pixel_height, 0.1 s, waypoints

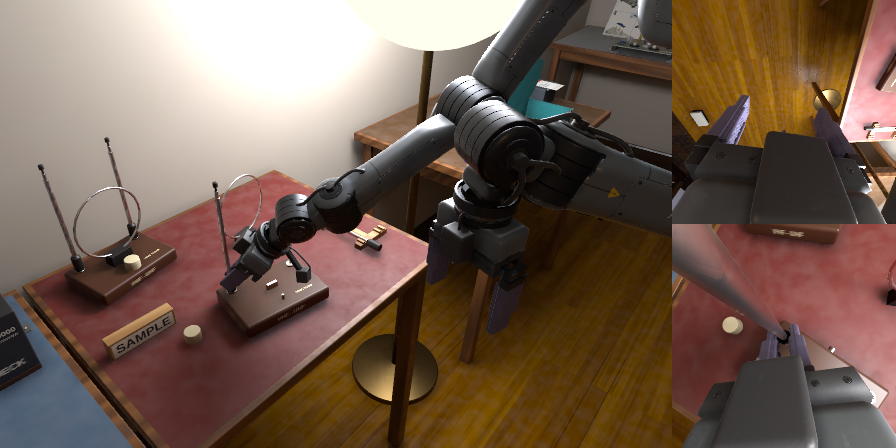R -205 632 731, -65 75 10, 15 0 99, 18. L 164 418 453, 0 100 0, -54 0 84, 94. Base. Camera 698, 0 56 83, 100 0 0

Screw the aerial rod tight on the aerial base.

R230279066499518500482 L465295280 B500500500
